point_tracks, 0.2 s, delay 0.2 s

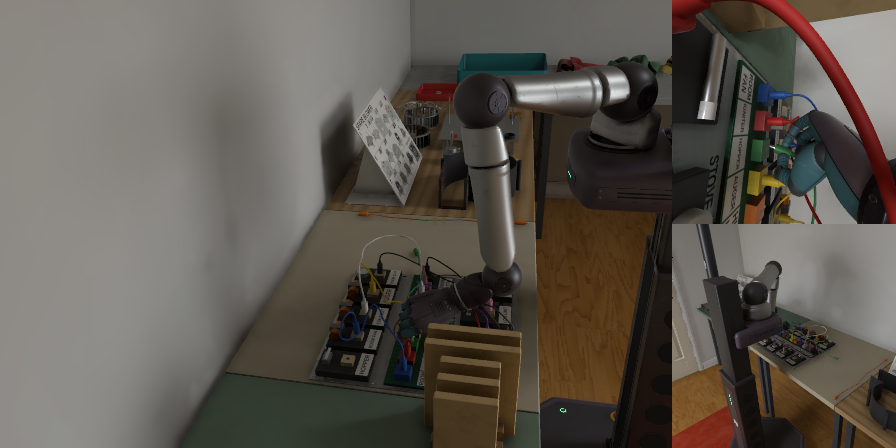R 150 227 1359, -44 40 80, -80 23 -56, 2, tips 17 34 106, 19 57 109, 6 45 63, -10 43 56, -21 42 51. Base. Camera 885, -6 -89 -46
0: (438.0, 313.7, 1.263)
1: (409.4, 328.4, 1.365)
2: (401.8, 331.8, 1.353)
3: (0.017, 0.034, 0.106)
4: (0.019, 0.057, 0.109)
5: (0.006, 0.045, 0.063)
6: (-0.010, 0.043, 0.056)
7: (-0.021, 0.042, 0.051)
base: (0.000, 0.000, 0.000)

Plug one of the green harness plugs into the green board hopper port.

0: (438.1, 313.6, 1.263)
1: (409.1, 328.4, 1.365)
2: (402.1, 331.5, 1.353)
3: (0.018, 0.038, 0.104)
4: (0.020, 0.051, 0.106)
5: (0.006, 0.045, 0.065)
6: (-0.010, 0.043, 0.057)
7: (-0.022, 0.041, 0.052)
